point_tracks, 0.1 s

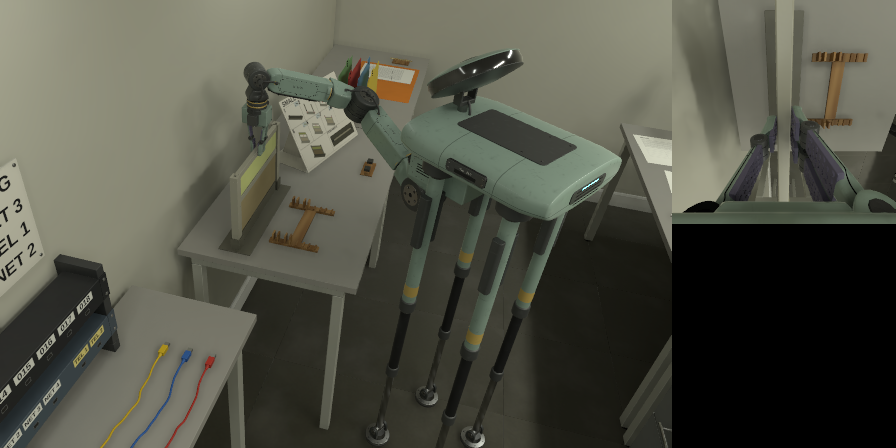R -258 -251 1846, -8 80 60, 97 20 -15, 15. Base. Camera 1188, 8 -80 -59
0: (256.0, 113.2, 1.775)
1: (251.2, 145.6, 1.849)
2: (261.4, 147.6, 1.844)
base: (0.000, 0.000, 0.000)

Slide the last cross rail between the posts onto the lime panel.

0: (256.0, 113.5, 1.775)
1: (248.6, 145.4, 1.851)
2: (264.1, 148.4, 1.843)
